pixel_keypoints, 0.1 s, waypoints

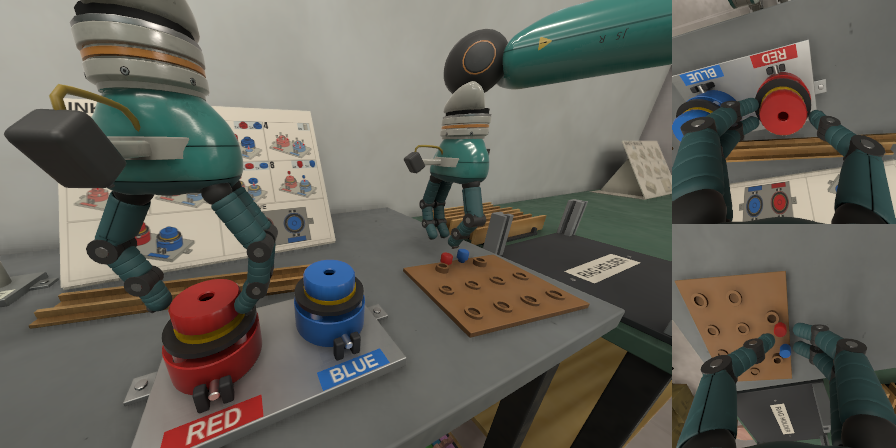R 182 16 369, 2 94 35, -23 -33 91, 20, tips 0 -19 145, 12 18 147, -12 18 147. L -113 57 191, 0 94 34, -99 4 -11, 56, tips 0 37 145, 12 -36 146, -12 -36 147. Base. Head -23 20. Camera 207, 0 -94 -34

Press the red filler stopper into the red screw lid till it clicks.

R621400500618521493600507505t500500500i500500500m500500500 L333376504327602506407595499t500495500i500505500m500505500 B500500500 E501500
